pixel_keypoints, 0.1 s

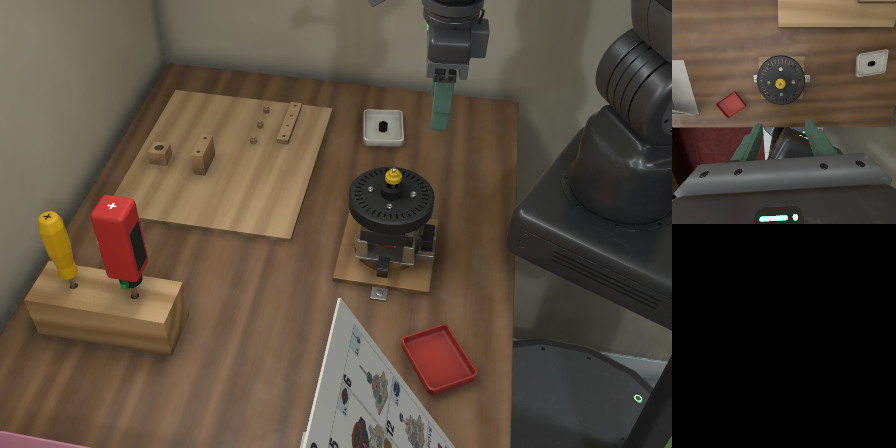R 130 -151 954, -1 71 70, 10 -70 71, 60. Camera 1633, 1 -71 -70

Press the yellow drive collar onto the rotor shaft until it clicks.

done
